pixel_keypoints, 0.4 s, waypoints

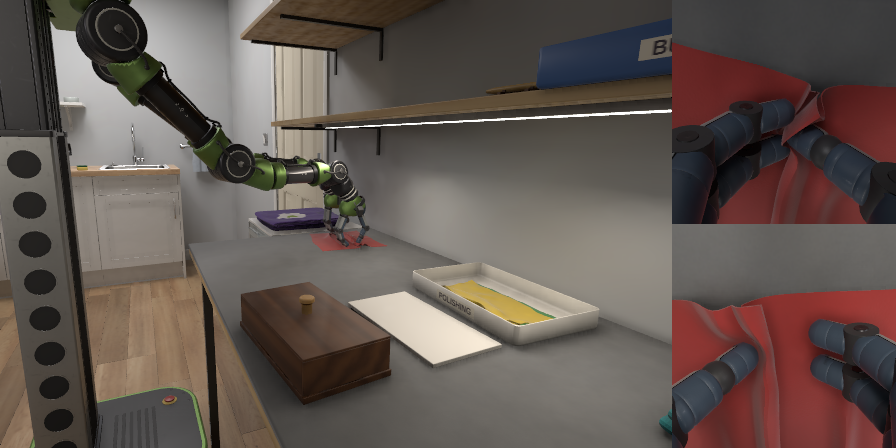R 52 56 1380, -2 98 20, -93 6 -37, 29, tips 0 -24 146, 12 23 146, -12 23 146. L -2 25 1543, -2 98 19, 92 -6 39, 0, tips 0 10 144, 12 -3 146, -12 -2 146. Base. Camera 1147, 1 -98 -20

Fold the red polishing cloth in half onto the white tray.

R515473501520525500509527502t500505499i500496500m500496500 L499462501501509501496510501t500478488i500517491m500517490 B500500500
